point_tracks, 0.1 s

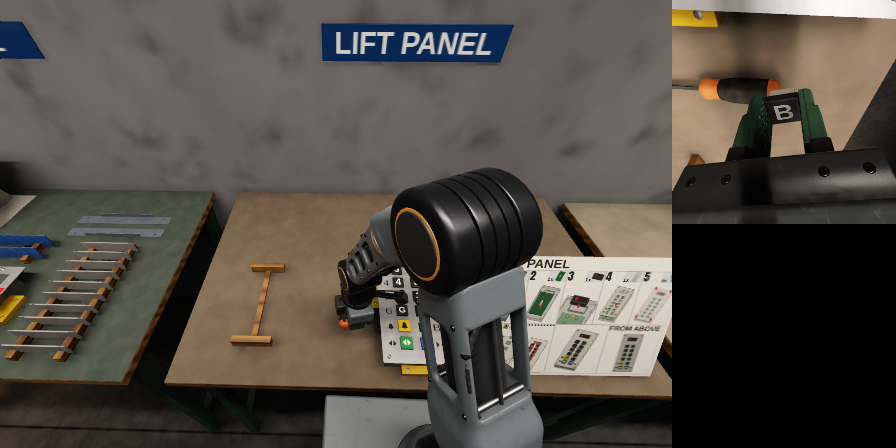R 46 229 721, 0 70 72, 19 70 -68, 29. Base. Camera 758, 0 -70 -72
0: (356.6, 290.4, 0.635)
1: (351.5, 307.6, 0.737)
2: (356.2, 326.0, 0.704)
base: (0.000, 0.000, 0.000)

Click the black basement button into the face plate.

0: (381.2, 291.0, 0.634)
1: (373.1, 313.8, 0.726)
2: (378.8, 320.5, 0.714)
